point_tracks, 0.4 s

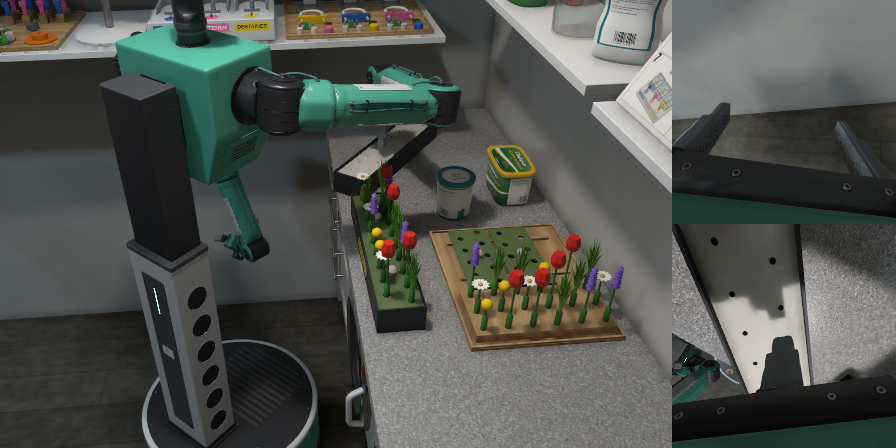R 143 -253 1993, 3 88 47, 85 23 -48, 0. L -376 77 2306, -53 -3 85, 76 43 49, 110. Base. Camera 1939, -2 -83 -56
0: (381.3, 104.3, 1.937)
1: (378.2, 141.1, 1.998)
2: (383.9, 142.2, 1.988)
10: (244.1, 246.4, 2.204)
11: (245.5, 251.7, 2.338)
12: (215.1, 236.8, 2.274)
base: (0.000, 0.000, 0.000)

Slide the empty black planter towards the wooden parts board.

0: (381.0, 95.3, 2.013)
1: (379.8, 128.6, 2.089)
2: (385.2, 129.8, 2.080)
10: (244.1, 246.3, 2.204)
11: (245.5, 251.6, 2.337)
12: (215.1, 236.6, 2.274)
